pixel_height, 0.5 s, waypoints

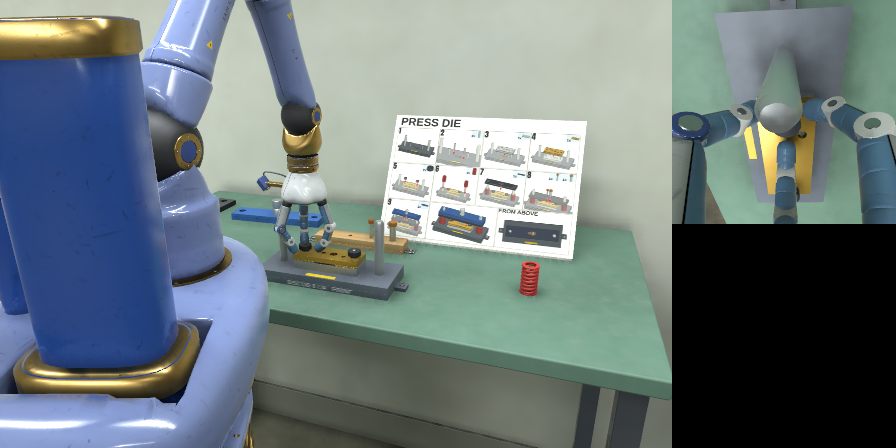R -70 401 998, -1 100 -2, 81 2 58, 38, tips 0 -27 146, 24 13 147, -22 15 146. Base. Camera 469, -1 34 94, 100 3 0

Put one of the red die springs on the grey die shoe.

R304232091500500500516t500490500i508505500m491503501 B500500500
